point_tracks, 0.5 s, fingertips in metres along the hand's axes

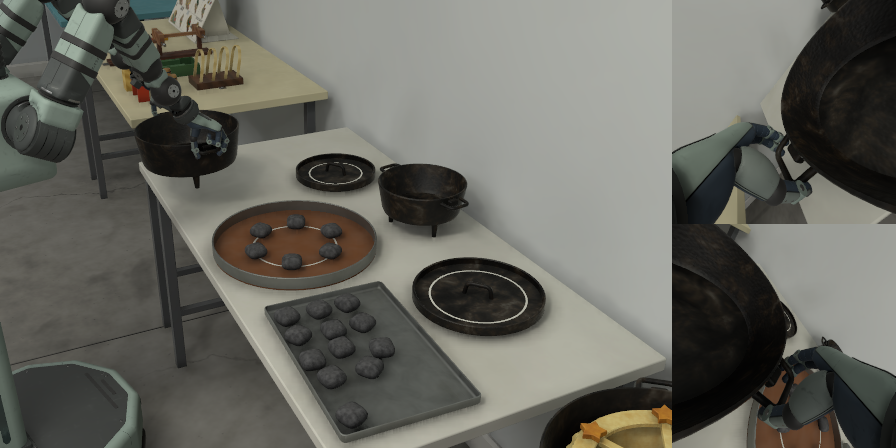R -317 -178 1972, 0 89 45, 88 -21 43, 45, tips 12 11 105, 20 73 105, 5 64 105, -9 36 48. L -473 -305 2219, -1 89 46, -88 21 -43, 49, tips 13 -10 105, 20 -75 105, 5 -69 105, -9 -36 48. Base. Camera 1675, 0 -89 -46
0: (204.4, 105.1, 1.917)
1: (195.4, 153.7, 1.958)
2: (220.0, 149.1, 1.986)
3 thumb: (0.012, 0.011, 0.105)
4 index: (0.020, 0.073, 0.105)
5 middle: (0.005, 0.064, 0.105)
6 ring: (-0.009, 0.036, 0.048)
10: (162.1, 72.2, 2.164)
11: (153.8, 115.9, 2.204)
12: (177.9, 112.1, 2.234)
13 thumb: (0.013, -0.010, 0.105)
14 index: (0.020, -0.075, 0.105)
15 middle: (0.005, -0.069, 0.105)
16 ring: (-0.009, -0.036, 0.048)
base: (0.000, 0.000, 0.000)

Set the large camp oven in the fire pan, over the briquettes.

0: (204.2, 103.0, 1.911)
1: (198.1, 151.2, 1.956)
2: (217.2, 147.6, 1.977)
3 thumb: (0.015, 0.037, 0.099)
4 index: (0.019, 0.057, 0.104)
5 middle: (0.005, 0.057, 0.103)
10: (162.0, 69.1, 2.156)
11: (156.8, 112.6, 2.200)
12: (175.7, 109.4, 2.223)
13 thumb: (0.015, -0.036, 0.099)
14 index: (0.019, -0.060, 0.105)
15 middle: (0.005, -0.059, 0.103)
base: (-0.001, -0.082, 0.032)
